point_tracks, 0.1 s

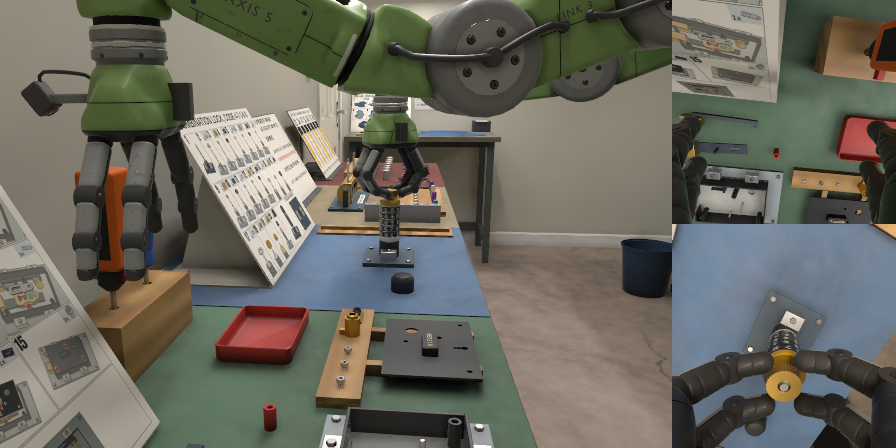R 96 -48 1036, 1 97 23, 94 -9 34, 13, tips 18 -14 130, 18 15 131, -18 15 131, -18 -15 131. L -168 13 513, 1 97 23, 4 -23 97, 126, tips 18 74 147, 18 -74 147, -18 -74 147, -18 74 147. Base. Camera 306, -1 -97 -23
0: (389.4, 128.4, 1.009)
1: (380.3, 197.0, 1.031)
2: (397.2, 195.6, 1.042)
3: (0.018, -0.014, 0.130)
4: (0.018, 0.015, 0.131)
5: (-0.018, 0.015, 0.131)
6: (-0.018, -0.015, 0.131)
10: (132.9, 99.4, 0.486)
11: (170.7, 219.5, 0.584)
12: (110.6, 262.1, 0.442)
13: (0.018, 0.074, 0.147)
14: (0.018, -0.074, 0.147)
15: (-0.018, -0.074, 0.147)
16: (-0.018, 0.074, 0.147)
base: (0.000, 0.000, 0.000)

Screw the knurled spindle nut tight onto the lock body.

0: (389.2, 128.7, 1.009)
1: (383.5, 197.8, 1.026)
2: (393.8, 195.4, 1.047)
3: (0.018, -0.011, 0.130)
4: (0.018, 0.012, 0.131)
5: (-0.018, 0.012, 0.131)
6: (-0.018, -0.012, 0.131)
10: (132.6, 99.5, 0.486)
11: (170.5, 219.6, 0.584)
12: (110.3, 262.2, 0.442)
